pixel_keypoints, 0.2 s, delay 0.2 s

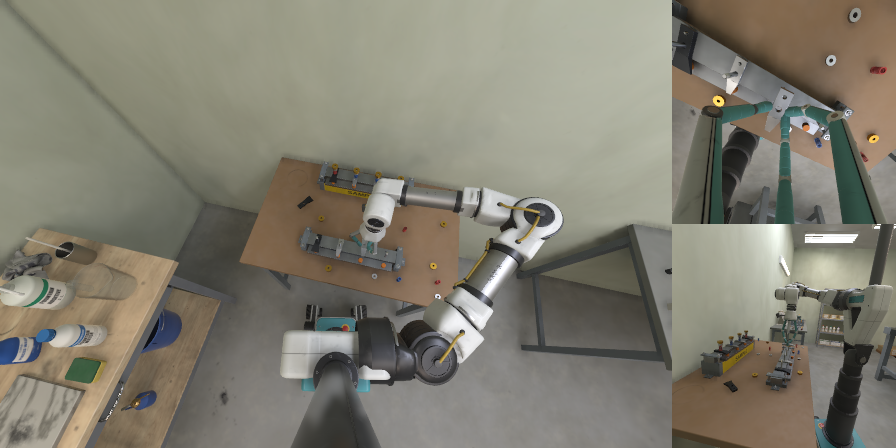R 121 85 950, 1 41 91, 97 21 -10, 12, tips 0 -26 199, 6 4 198, -2 4 199. Base. Camera 1028, 0 -41 -91

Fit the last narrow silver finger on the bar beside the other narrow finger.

R534516504524531504535536502t500516496i483490492m518487491 B500500500
